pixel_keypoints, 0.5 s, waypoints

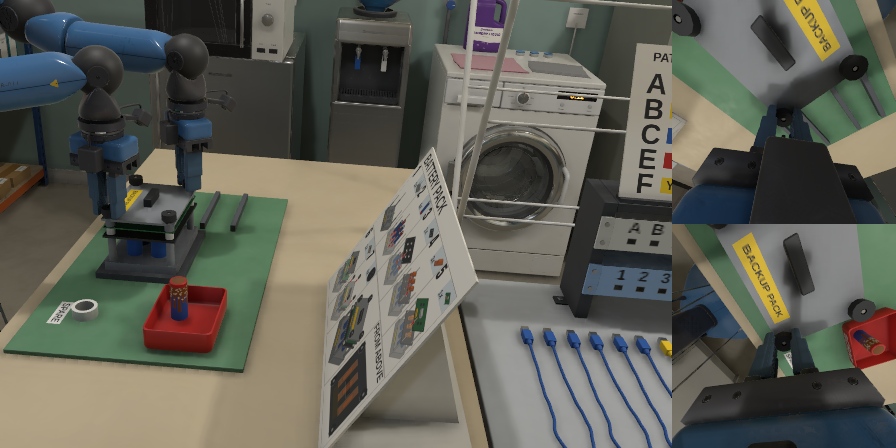R -370 -27 1114, -7 90 43, 95 18 -24, 22. L -266 -79 1237, -7 90 43, -58 -39 71, 22. Base. Camera 1414, 7 -90 -43

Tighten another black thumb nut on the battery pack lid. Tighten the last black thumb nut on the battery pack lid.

R268368500269463514279483485 L352339500357425509349443491 B500500500
